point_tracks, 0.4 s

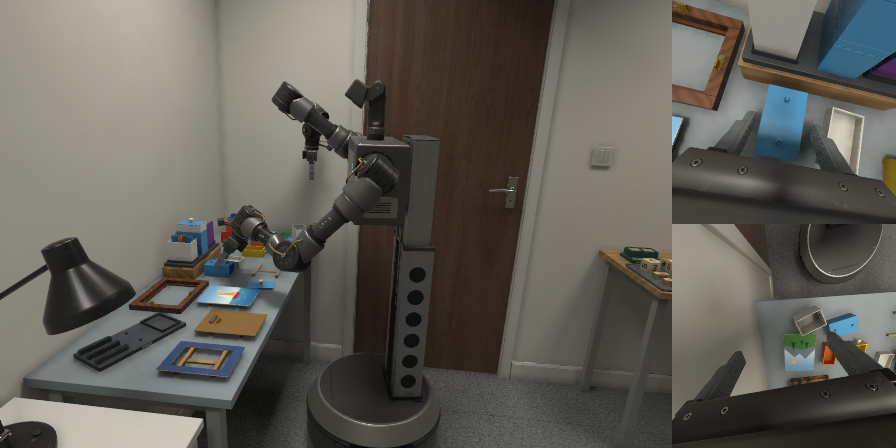R -114 -231 2013, -3 96 28, 4 28 -96, 110. L -432 135 1619, -60 76 27, 10 -27 96, 74. Base. Camera 1397, 3 -96 -28
0: (311.2, 148.4, 1.979)
1: (311.0, 171.8, 2.075)
2: (310.7, 176.4, 1.950)
10: (238.0, 234.9, 1.586)
11: (225.4, 254.4, 1.664)
12: (216.6, 263.0, 1.574)
base: (0.000, 0.000, 0.000)

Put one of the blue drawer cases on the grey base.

0: (311.1, 148.4, 1.979)
1: (310.9, 171.8, 2.074)
2: (310.5, 176.4, 1.949)
10: (235.2, 240.6, 1.590)
11: (222.9, 259.7, 1.669)
12: (213.9, 268.7, 1.579)
